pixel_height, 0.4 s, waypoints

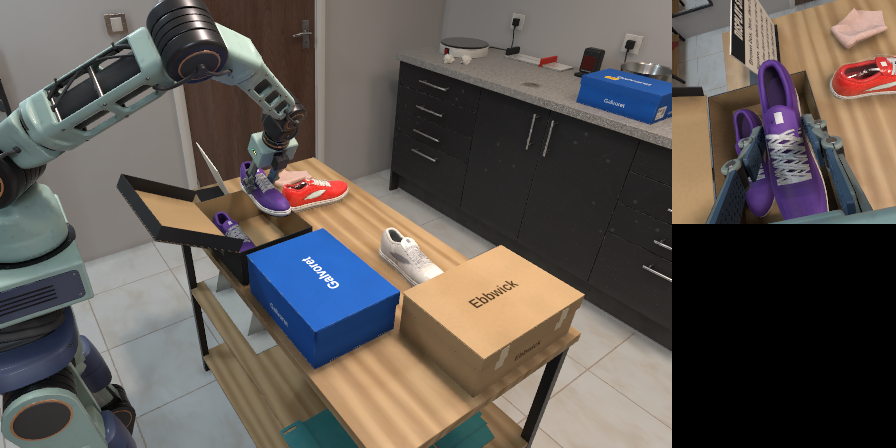R -185 585 1116, -30 85 43, 81 -1 59, 51. Base. Camera 762, 1 53 84, 100 -2 0

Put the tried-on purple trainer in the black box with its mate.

R258200124500500500491 B500500500
